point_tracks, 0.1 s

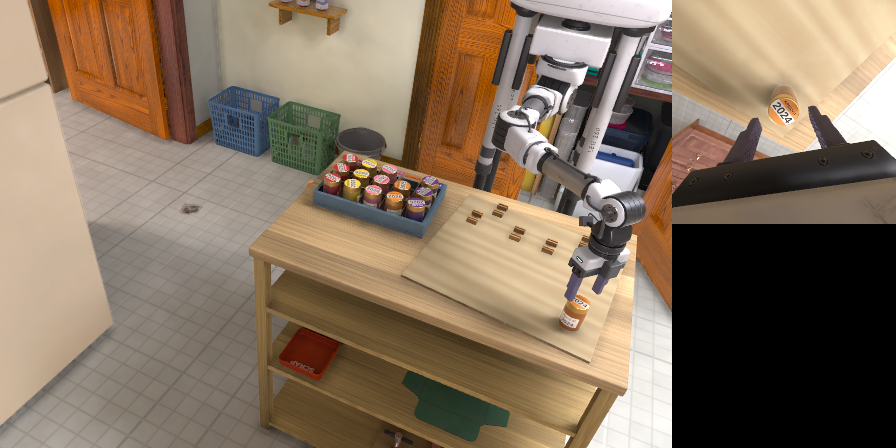R 550 149 1226, -6 79 60, 94 -16 31, 66. Base. Camera 1783, 6 -79 -60
0: (602.3, 248.8, 1.154)
1: (567.4, 294.2, 1.213)
2: (598.4, 286.4, 1.240)
base: (0.000, 0.000, 0.000)

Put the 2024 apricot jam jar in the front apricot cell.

0: (599.2, 255.1, 1.164)
1: (564.8, 299.9, 1.223)
2: (595.6, 292.1, 1.250)
